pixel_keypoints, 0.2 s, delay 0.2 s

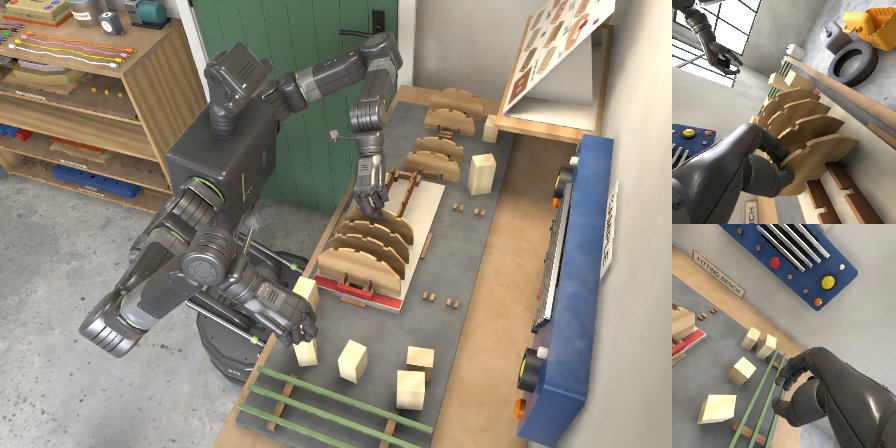R -73 188 939, 11 65 75, 92 22 -32, 16, tips 15 32 124, 24 62 125, 7 62 125, -10 40 66, -21 39 60. L 98 -30 1241, 41 73 54, 40 -68 61, 1, tips 15 -38 124, 23 -54 126, 6 -55 125, -10 -42 56, -22 -42 51. Base. Camera 1071, -8 -64 -76

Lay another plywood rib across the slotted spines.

R446600500451652499466659501t500500500i500500500m500499500r500501499l500500499 L520425506541480504540487508t501497499i499503499m500502499r500500500l501501500 B500500500
